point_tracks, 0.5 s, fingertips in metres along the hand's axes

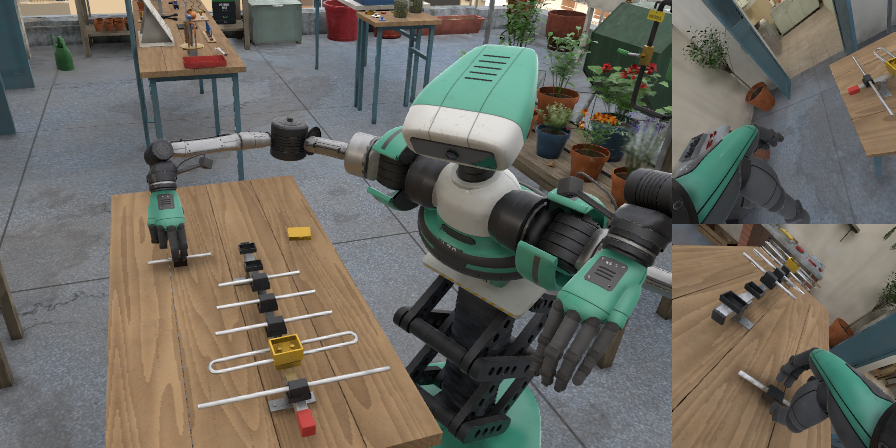R -357 59 1298, -3 86 50, 30 49 -82, 29, tips 15 25 124, 24 69 125, 6 69 125, -10 41 66, -21 39 59. L 291 158 724, -3 86 51, 75 -32 58, 96, tips 15 12 123, 21 -106 124, 4 -106 125, -13 -107 122, -28 -104 102. Base. Camera 758, 3 -86 -51
0: (171.5, 202.4, 1.237)
1: (176.6, 243.4, 1.318)
2: (178.3, 254.8, 1.278)
3 thumb: (0.015, 0.025, 0.124)
4 index: (0.024, 0.069, 0.125)
5 middle: (0.006, 0.069, 0.125)
6 ring: (-0.010, 0.041, 0.066)
7 little: (-0.021, 0.039, 0.059)
10: (588.7, 270.2, 0.664)
11: (587.5, 328.6, 0.758)
12: (539.8, 369.2, 0.691)
13 thumb: (0.015, 0.012, 0.123)
14 index: (0.021, -0.106, 0.124)
15 middle: (0.004, -0.106, 0.125)
16 ring: (-0.013, -0.107, 0.122)
17 little: (-0.028, -0.104, 0.102)
base: (0.000, 0.000, 0.000)

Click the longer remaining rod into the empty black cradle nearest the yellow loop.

0: (172.6, 208.9, 1.244)
1: (177.8, 250.5, 1.320)
2: (179.1, 259.1, 1.291)
3 thumb: (0.015, 0.030, 0.124)
4 index: (0.024, 0.061, 0.125)
5 middle: (0.006, 0.061, 0.125)
10: (588.8, 270.2, 0.664)
11: (587.6, 328.6, 0.758)
12: (539.9, 369.2, 0.691)
